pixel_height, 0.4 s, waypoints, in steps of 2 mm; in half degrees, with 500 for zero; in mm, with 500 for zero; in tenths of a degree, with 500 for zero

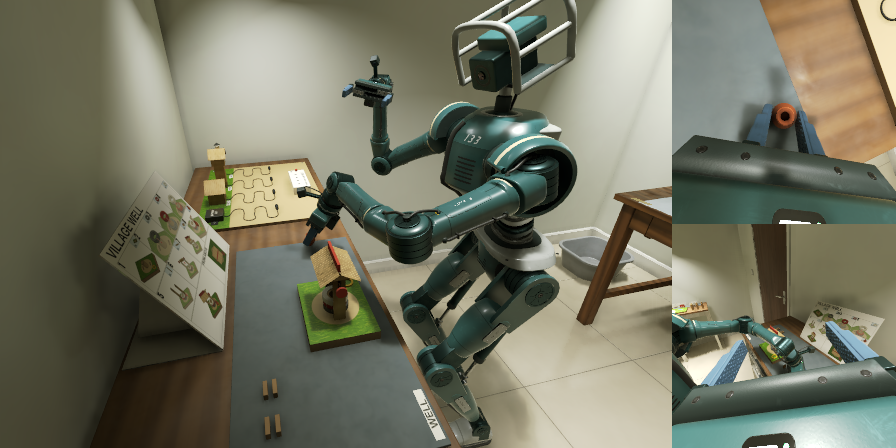R 80 161 1073, -33 7 -94, -93 -20 31, 110. L -88 529 893, -45 88 17, 35 0 94, 33. Base. Camera 1409, -1 48 88, 100 2 0

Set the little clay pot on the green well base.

R363097624 L321230463501476500497 B500500500
